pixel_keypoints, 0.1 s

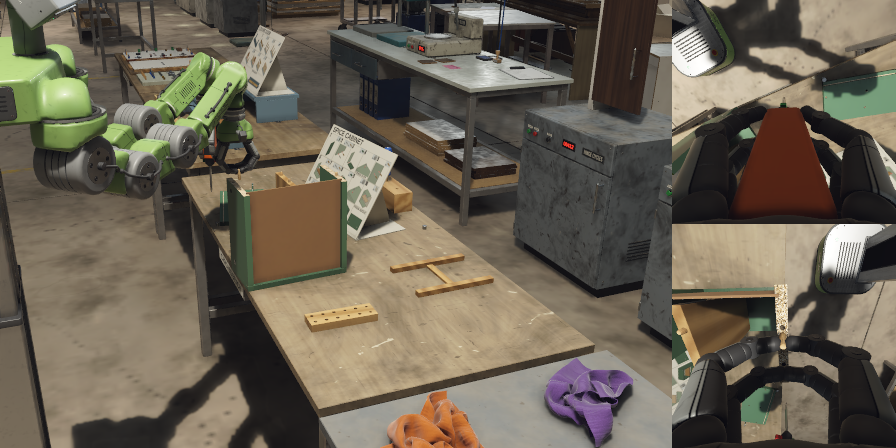R -267 -139 2046, 0 92 39, -91 16 -37, 2, tips 18 -10 130, 18 9 130, -18 6 129, -18 -6 129. L -383 -219 2301, 0 92 39, 7 -38 92, 35, tips 20 24 145, 18 -27 146, -18 -24 145, -18 26 146. Base. Camera 988, 0 -92 -39

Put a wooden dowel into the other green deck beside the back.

R398360501404423500399425501t500509494i500485491m500488493r500512493 L371332500375387497372393503t499470486i498544477m498542476r498457477 B500500500
